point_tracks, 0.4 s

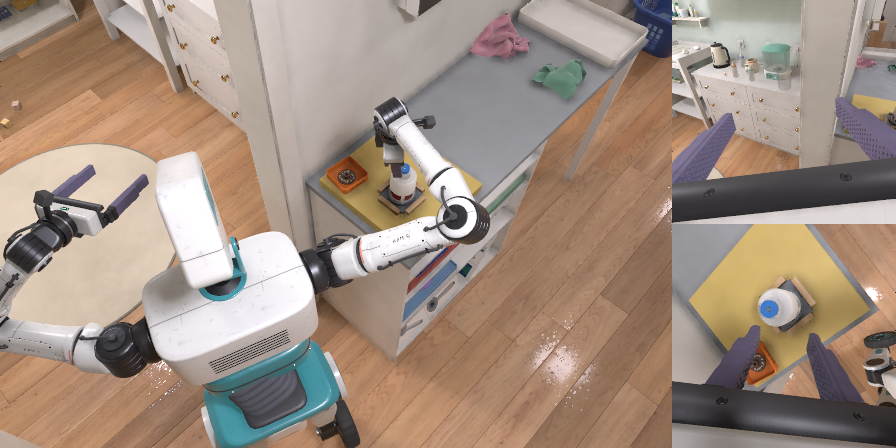R 163 -165 1461, 16 29 94, -5 96 -29, 60. L -481 -103 1203, 32 -61 73, 95 18 -27, 128. Base. Camera 1413, -4 -54 -84
0: (393.9, 140.9, 1.348)
1: (397.0, 146.8, 1.472)
2: (396.4, 174.7, 1.449)
10: (78.4, 208.0, 1.116)
11: (143.5, 180.9, 1.183)
12: (86.6, 170.4, 1.223)
base: (0.000, 0.000, 0.000)

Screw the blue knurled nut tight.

done
